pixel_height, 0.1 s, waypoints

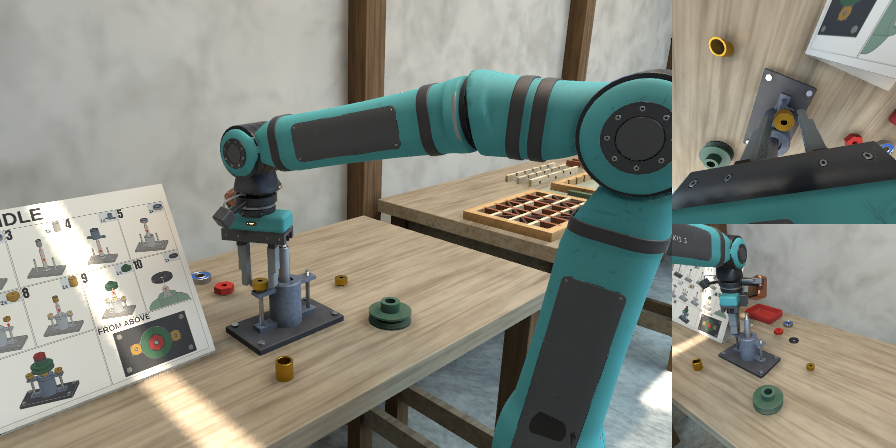R -131 378 871, 0 100 0, -97 0 25, 37. Base. Camera 489, 0 31 95, 100 0 0

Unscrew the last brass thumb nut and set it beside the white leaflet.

R259278111500603500500 B499500500
